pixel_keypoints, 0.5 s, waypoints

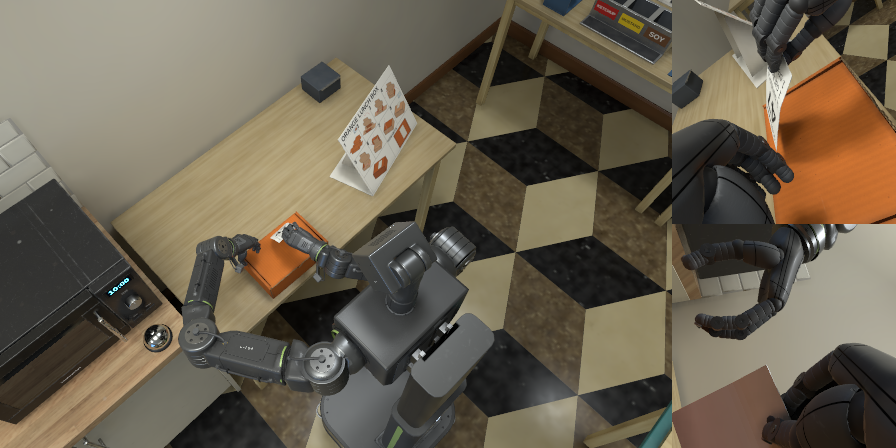R -147 28 1665, -41 -38 83, -78 -32 -53, 0, tips 15 39 104, 16 48 105, 4 42 105, -11 41 102, -23 42 92. L -264 101 1660, 7 53 84, -54 73 -42, 42, tips 13 -12 104, 18 -67 105, 3 -67 105, -10 -67 102, -23 -69 91. Base. Camera 2437, -2 -48 -87

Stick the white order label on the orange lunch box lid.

R468535503456515503450511502t497515493i500489496m500492495r500500500l500500500 L406518500407560499421534501t500500500i500500501m500500500r500500500l500499500 B500500500
